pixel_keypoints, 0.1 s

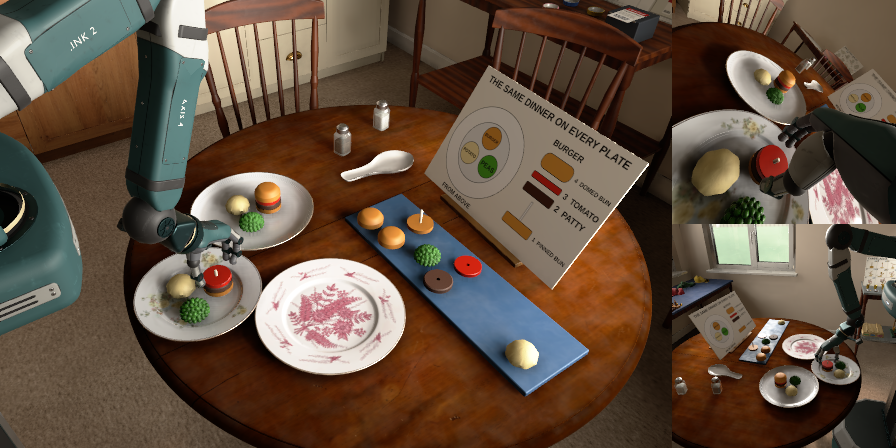R -223 81 1064, 0 76 66, 58 -54 62, 60, tips 15 9 125, 24 84 126, 7 84 125. Base. Camera 817, 0 -76 -65

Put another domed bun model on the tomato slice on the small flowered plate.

R375477491368573490401534493t500500500i500501500m500501500 B500500500
